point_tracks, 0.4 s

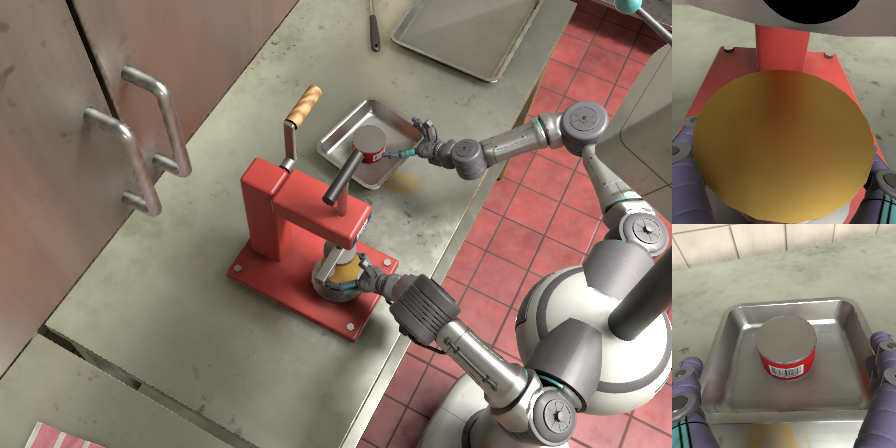R 136 -180 1565, -72 -31 62, 63 -67 39, 83, tips 0 -54 94, 8 53 94, -8 52 95. L 8 87 1462, -79 -24 56, 53 -74 42, 67, tips 0 39 96, 8 -38 97, -8 -39 97. Camera 1403, 2 -48 -88
0: (446.4, 151.9, 1.490)
1: (385.2, 153.0, 1.545)
2: (414.5, 122.0, 1.585)
3: (0.000, -0.054, 0.094)
4: (0.008, 0.053, 0.094)
5: (-0.008, 0.052, 0.095)
10: (389.9, 285.3, 1.394)
11: (350.3, 250.9, 1.480)
12: (327.2, 284.7, 1.443)
13: (0.000, 0.039, 0.096)
14: (0.008, -0.038, 0.097)
15: (-0.008, -0.039, 0.097)

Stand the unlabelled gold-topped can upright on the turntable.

0: (449.8, 153.2, 1.485)
1: (388.2, 154.3, 1.539)
2: (417.4, 123.2, 1.579)
5: (-0.008, 0.053, 0.094)
10: (389.8, 285.2, 1.394)
11: (348.4, 253.6, 1.477)
12: (329.2, 281.7, 1.446)
13: (0.000, 0.004, 0.090)
14: (0.008, -0.009, 0.094)
15: (-0.008, -0.008, 0.094)
